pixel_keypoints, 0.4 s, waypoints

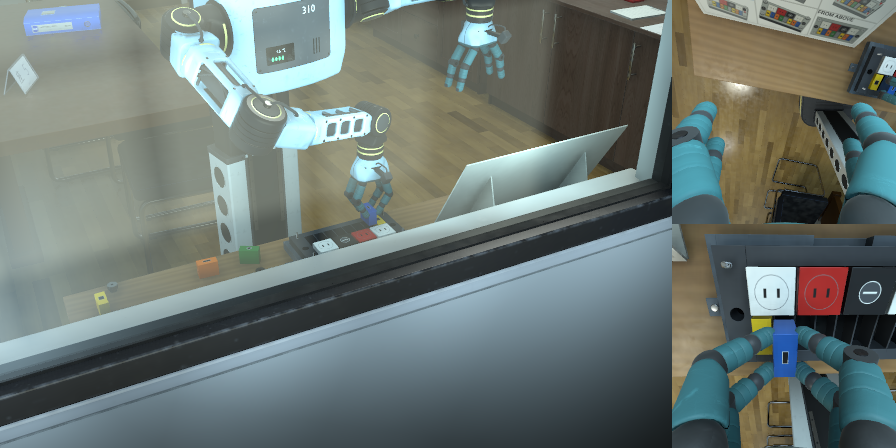R 76 -37 1804, 0 87 50, -90 21 -38, 14, tips 19 -14 130, 19 16 131, -19 15 131, -19 -15 130. L 321 -338 1799, 3 86 51, -81 31 -50, 112, tips 19 66 131, 19 -66 131, -19 -66 131, -19 66 131. Base. Camera 966, -3 -86 -51

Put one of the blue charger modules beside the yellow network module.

R533413504536481503528485505t500531480i500455464m500455464r500543466 L641204500616290500657271500 B500500500
